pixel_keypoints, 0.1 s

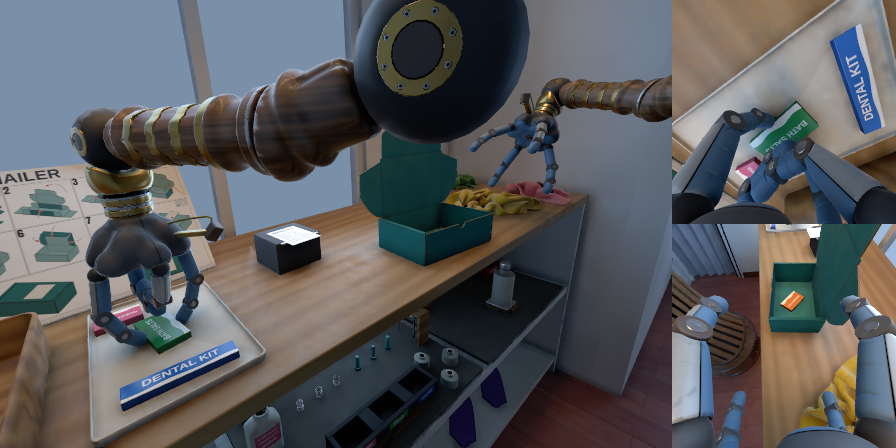R 482 -157 846, -58 80 -17, 5 24 97, 195, tips 0 -110 178, 110 0 179, 0 109 179, -109 0 179. L -281 157 491, 6 95 30, 78 14 -61, 0, tips 0 -33 115, 32 0 181, 0 8 144, -33 0 181. Base. Camera 305, -6 -95 -30

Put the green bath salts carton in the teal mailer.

R693366500t500500500i500500500m500501500r500500500 L308545502t500499504i491500497m500503496r509501497 B500500500
